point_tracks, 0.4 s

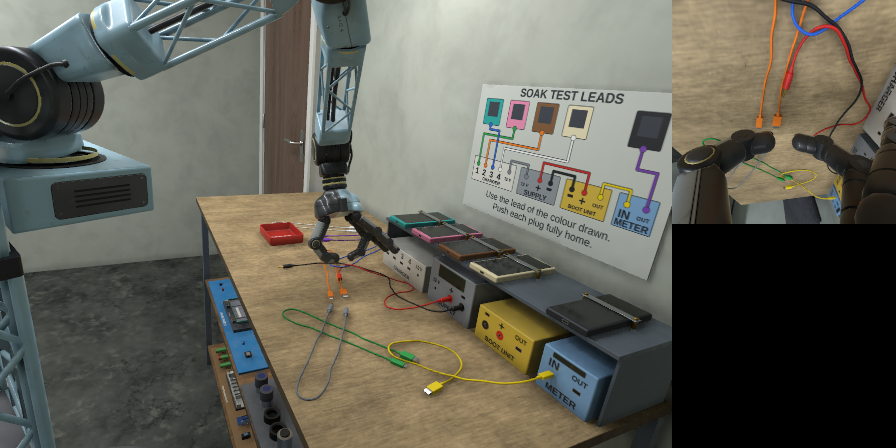R 19 90 1038, 12 99 5, 96 -13 26, 19, tips 0 -23 158, 30 125 157, 0 20 160, -30 125 157. Base. Camera 489, 7 -95 -32
0: (337.0, 211.0, 1.032)
1: (335.2, 260.5, 1.033)
2: (350.4, 258.1, 1.043)
3: (0.000, -0.023, 0.158)
4: (0.030, 0.125, 0.157)
5: (0.000, 0.020, 0.160)
6: (-0.030, 0.125, 0.157)
base: (0.000, 0.000, 0.000)

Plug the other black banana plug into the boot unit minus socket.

0: (332.6, 207.2, 1.065)
1: (323.1, 254.3, 1.066)
2: (338.5, 255.0, 1.060)
4: (0.030, 0.125, 0.156)
6: (-0.030, 0.124, 0.157)
base: (0.000, 0.000, 0.001)
